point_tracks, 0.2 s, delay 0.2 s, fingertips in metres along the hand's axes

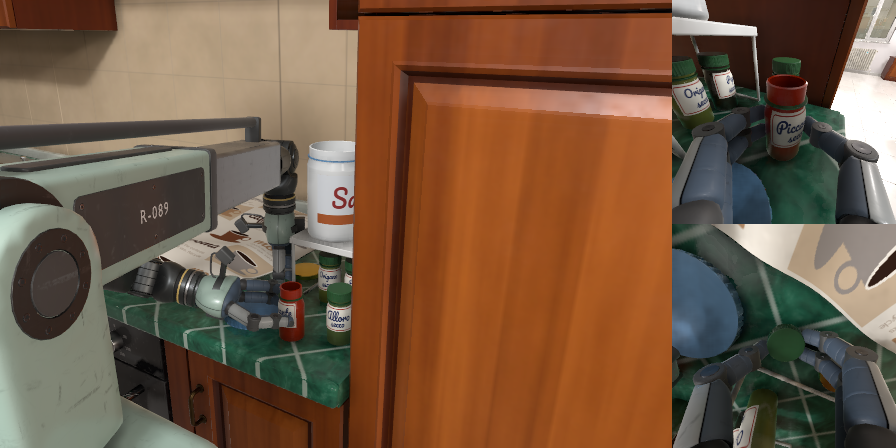R -105 113 993, -1 94 34, -2 -34 94, 32, tips 0 -24 145, 12 27 146, -12 24 146. L -77 142 834, 97 23 -5, -13 33 -93, 35, tips 0 26 145, 12 -25 146, -12 -25 147. Camera 461, 1 -94 -34
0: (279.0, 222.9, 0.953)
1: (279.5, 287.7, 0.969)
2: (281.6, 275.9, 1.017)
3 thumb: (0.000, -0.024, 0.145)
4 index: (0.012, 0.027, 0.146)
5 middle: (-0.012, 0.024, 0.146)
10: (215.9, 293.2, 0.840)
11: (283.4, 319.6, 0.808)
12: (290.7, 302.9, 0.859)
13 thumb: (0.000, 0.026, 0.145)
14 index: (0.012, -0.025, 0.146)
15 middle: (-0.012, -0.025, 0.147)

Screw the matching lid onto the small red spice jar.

0: (277.6, 218.5, 0.948)
1: (278.7, 282.0, 0.971)
2: (279.9, 273.7, 1.005)
3 thumb: (0.000, -0.008, 0.139)
4 index: (0.012, 0.013, 0.143)
5 middle: (-0.012, 0.012, 0.142)
10: (216.6, 293.8, 0.841)
11: (285.0, 317.9, 0.816)
12: (290.4, 305.7, 0.853)
13 thumb: (0.000, 0.004, 0.136)
14 index: (0.012, -0.006, 0.140)
15 middle: (-0.012, -0.006, 0.141)
